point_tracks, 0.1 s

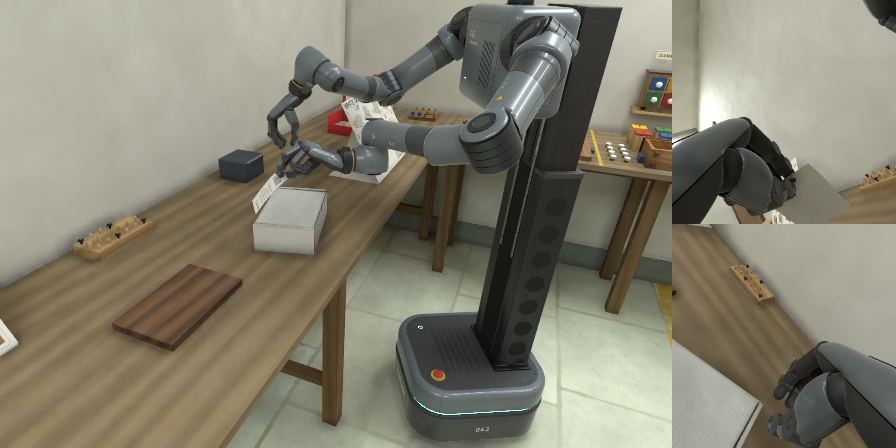R -137 -229 1254, 15 88 45, -98 7 19, 16, tips 17 30 124, 25 63 125, 6 63 125, -14 64 121. L -124 -120 1070, -80 60 7, 54 66 52, 0, tips 16 -42 123, 24 -54 125, 6 -54 123, -14 -43 56. Base. Camera 1395, 2 -88 -47
0: (276.9, 98.1, 1.200)
1: (292.2, 140.5, 1.251)
2: (279.7, 141.9, 1.257)
3: (0.017, 0.030, 0.124)
4: (0.025, 0.063, 0.125)
5: (0.006, 0.063, 0.125)
6: (-0.014, 0.064, 0.121)
10: (323.3, 142.1, 1.062)
11: (285.6, 175.7, 1.075)
12: (280.6, 169.6, 1.065)
13: (0.016, -0.042, 0.123)
14: (0.024, -0.054, 0.125)
15: (0.006, -0.054, 0.123)
16: (-0.014, -0.043, 0.056)
base: (0.000, 0.000, 0.000)

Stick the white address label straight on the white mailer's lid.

0: (270.2, 113.9, 1.234)
1: (287.8, 153.7, 1.284)
2: (275.8, 155.8, 1.291)
10: (329.2, 141.9, 1.092)
11: (291.4, 172.4, 1.114)
12: (286.6, 166.2, 1.104)
13: (0.018, -0.053, 0.119)
14: (0.023, -0.045, 0.121)
15: (0.006, -0.049, 0.121)
